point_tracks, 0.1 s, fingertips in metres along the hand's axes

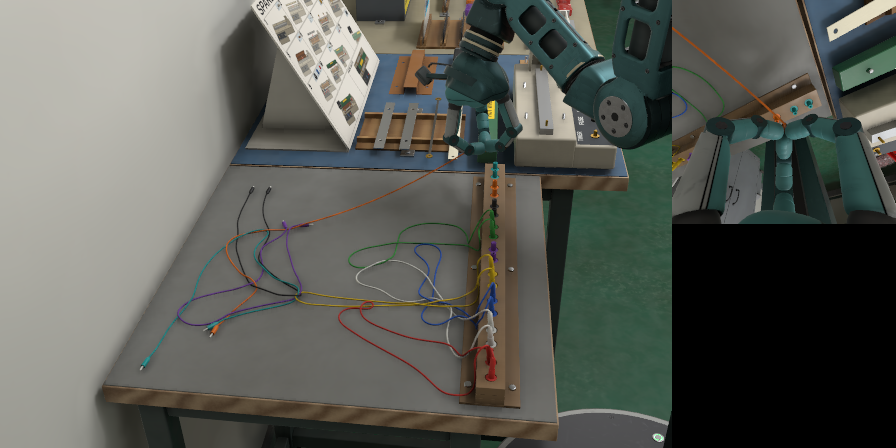R 230 -112 1254, 21 84 50, 90 -37 23, 2, tips 0 -10 137, 9 5 137, -7 4 136. Base. Camera 677, -6 -84 -54
0: (475.0, 77.8, 1.193)
1: (478.9, 152.7, 1.251)
2: (491.2, 147.7, 1.256)
3 thumb: (0.000, -0.010, 0.137)
4 index: (0.009, 0.005, 0.137)
5 middle: (-0.007, 0.004, 0.136)
base: (0.000, 0.000, 0.000)

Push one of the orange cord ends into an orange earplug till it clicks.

0: (493.7, 79.4, 1.189)
1: (500.9, 159.4, 1.224)
2: (513.9, 156.3, 1.223)
3 thumb: (0.000, -0.005, 0.133)
4 index: (0.002, 0.003, 0.131)
5 middle: (-0.002, 0.002, 0.132)
